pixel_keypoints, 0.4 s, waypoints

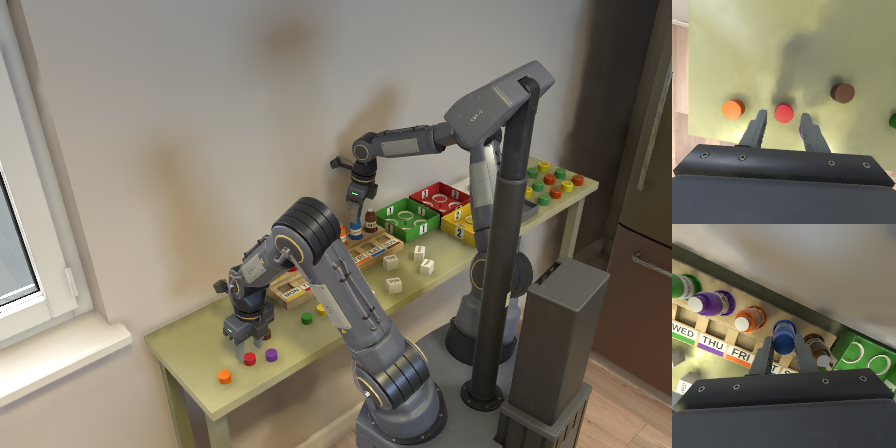R 57 -25 1828, -13 81 57, 35 -51 79, 27. L -200 287 1462, -9 78 62, 67 -41 62, 45. Camera 1053, -2 -85 -53

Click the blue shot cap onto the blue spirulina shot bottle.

R525434501518490507520485495 L413630501423673501402696501
